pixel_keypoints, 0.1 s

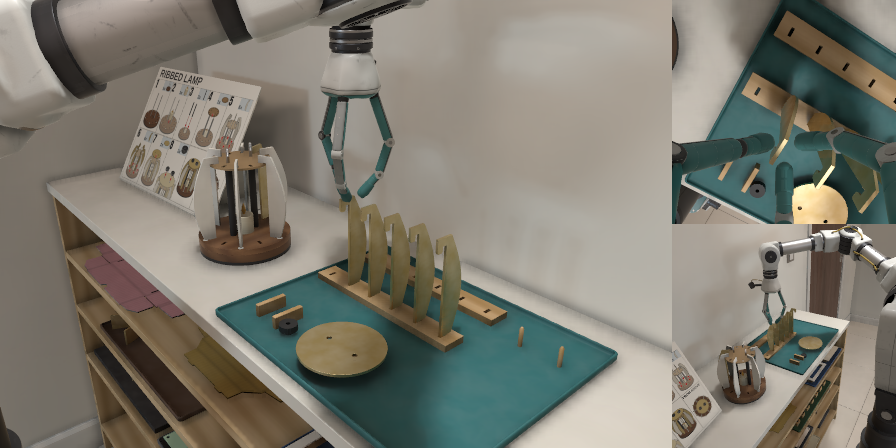R 22 -50 888, 1 92 39, 64 30 -70, 19, tips 0 -16 200, 14 8 200, -14 8 200. Base. Camera 478, -1 -92 -39

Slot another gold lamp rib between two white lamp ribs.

R515342505504454506523465503t500499500i500500500m500500500 B500500500
